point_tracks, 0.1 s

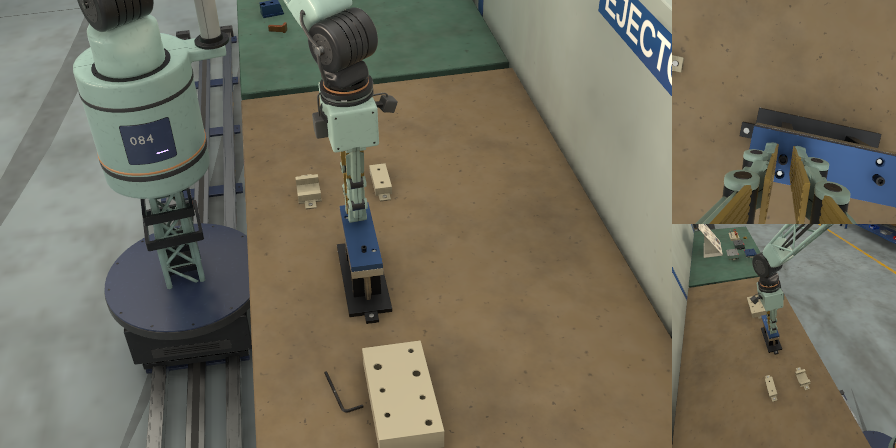R 37 -33 1555, 8 78 62, 18 60 -78, 16. Base. Camera 1944, -7 -78 -62
0: (350.5, 151.6, 1.480)
1: (352.7, 199.5, 1.568)
2: (356.5, 210.7, 1.541)
base: (0.000, 0.000, 0.000)

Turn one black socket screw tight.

0: (350.6, 151.7, 1.480)
1: (349.6, 200.5, 1.567)
2: (359.8, 209.8, 1.542)
